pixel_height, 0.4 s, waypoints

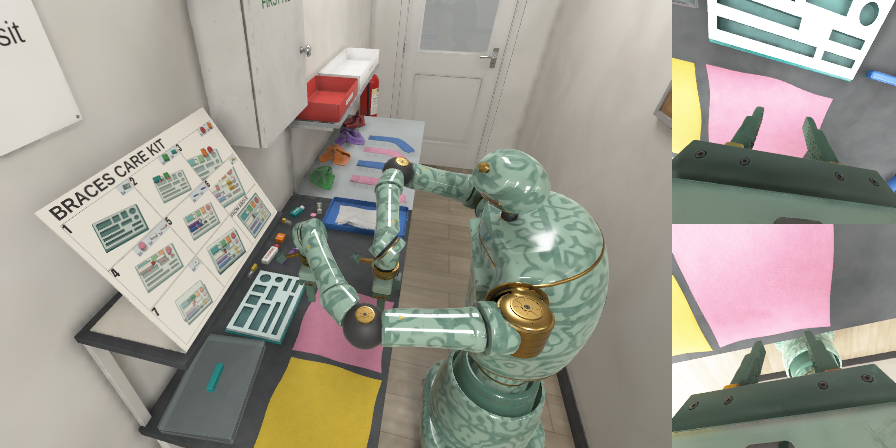R 132 787 677, 2 100 1, 24 -1 97, 55. L -60 787 724, 3 100 2, 22 -2 98, 55. Base. Camera 887, 0 60 80, 100 0 0

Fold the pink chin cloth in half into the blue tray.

R377321045499500501500 L311307045 B500500500
